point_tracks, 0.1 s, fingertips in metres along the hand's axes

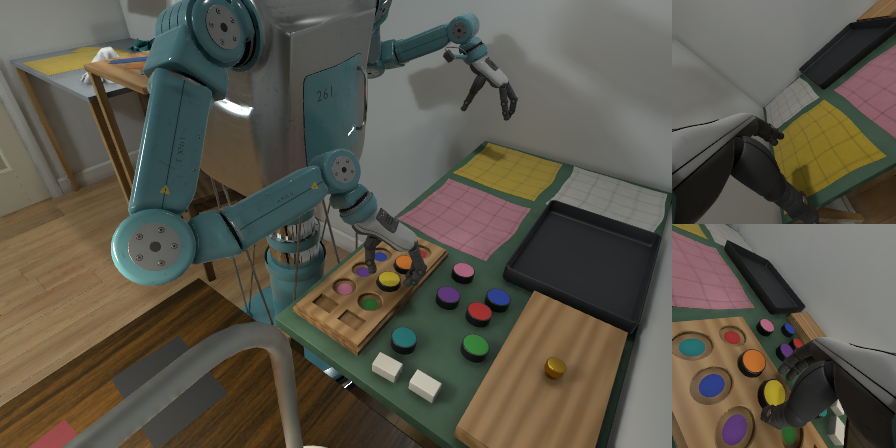R 100 87 722, 1 80 60, 94 20 -28, 52, tips 15 13 125, 22 80 126, 4 80 126. L 411 -310 1084, 0 80 60, -84 -32 43, 96, tips 15 12 123, 21 -106 124, 4 -106 125. Base. Camera 552, -1 -80 -60
0: (395.4, 217.6, 0.650)
1: (370.9, 265.9, 0.732)
2: (409.5, 275.2, 0.712)
3 thumb: (0.015, 0.013, 0.125)
4 index: (0.022, 0.080, 0.126)
5 middle: (0.004, 0.080, 0.126)
10: (495.1, 64.7, 1.012)
11: (463.8, 106.1, 1.109)
12: (506.3, 114.4, 1.059)
13 thumb: (0.015, 0.012, 0.123)
14 index: (0.021, -0.106, 0.124)
15 middle: (0.004, -0.106, 0.125)
base: (0.000, 0.000, 0.000)

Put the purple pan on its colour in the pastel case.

0: (399.7, 208.3, 0.636)
1: (373.9, 259.2, 0.717)
2: (414.0, 267.2, 0.700)
